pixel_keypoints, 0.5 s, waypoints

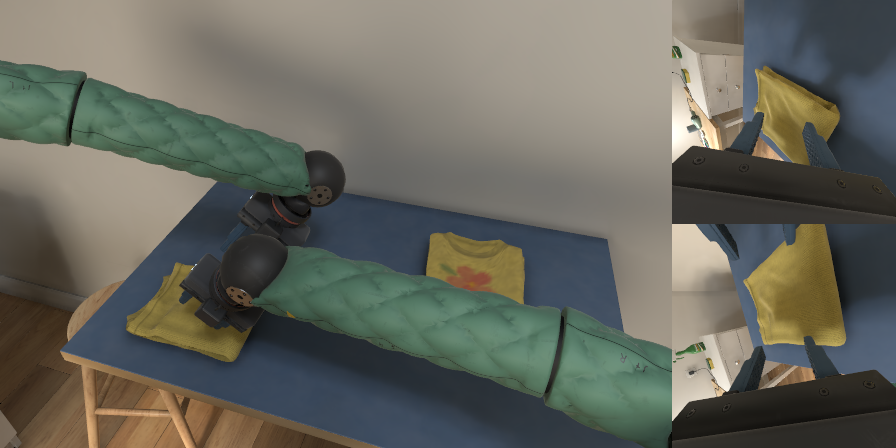R -204 132 764, -52 36 78, 74 64 20, 55. L -164 56 863, -65 61 46, 74 64 20, 55. Camera 669, 0 -79 -61

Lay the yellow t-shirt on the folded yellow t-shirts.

R436629502385632500421676501 L481511501453591501421551500
